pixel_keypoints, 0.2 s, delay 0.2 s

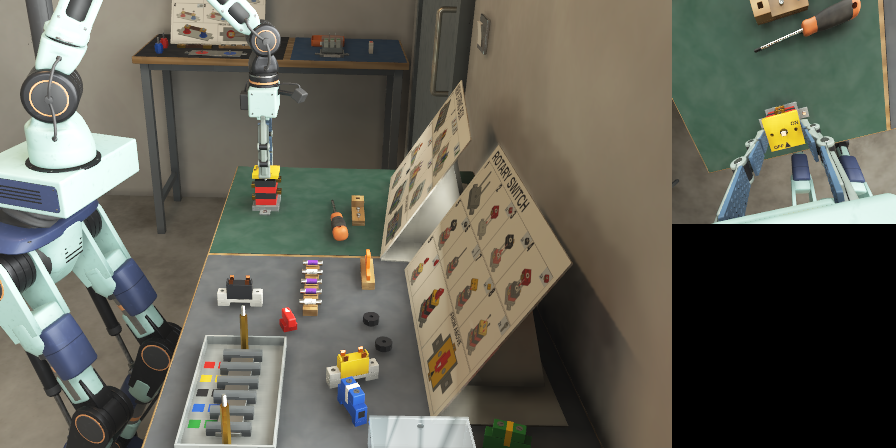R -159 -136 1552, -2 89 45, 0 45 -89, 57. Base. Camera 681, 2 -89 -45

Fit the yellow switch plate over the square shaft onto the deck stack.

R428336502431404499428420505
